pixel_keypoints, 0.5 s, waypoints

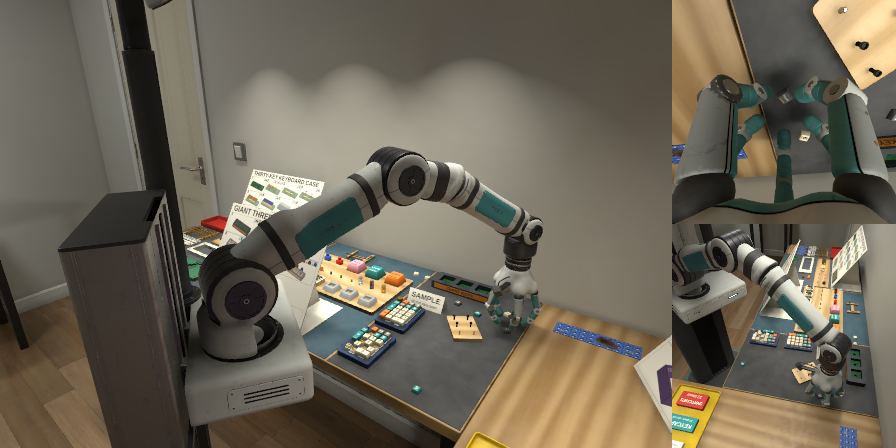R 457 246 1066, 2 94 34, 19 -34 92, 48, tips 0 -33 146, 31 -10 146, 19 26 146, -19 26 146, -31 -10 147. Base. Camera 644, -2 -94 -34

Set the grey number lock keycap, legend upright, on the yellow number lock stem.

R674588505670656514667641496t500513500i489503500m493491500r507491501l512504500 B501500500
